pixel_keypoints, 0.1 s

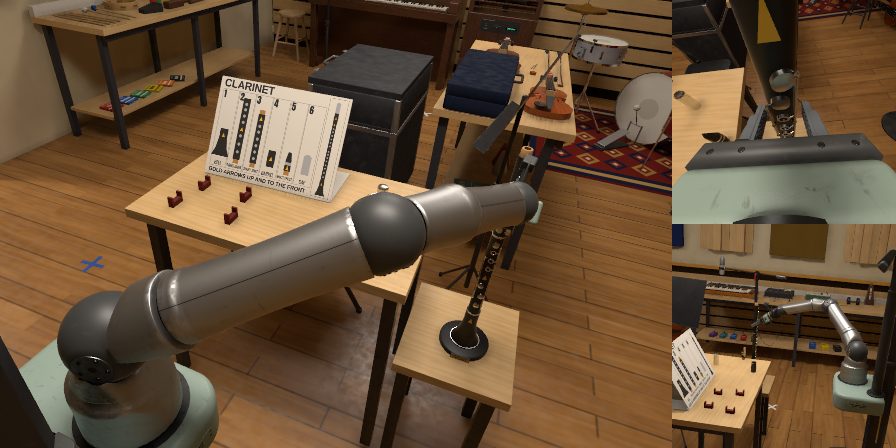R 379 -34 1009, 30 1 95, 91 28 -29, 50. Base. Camera 1467, 6 -81 -58

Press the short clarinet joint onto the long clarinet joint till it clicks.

R672473501653471500685483501 B500500500
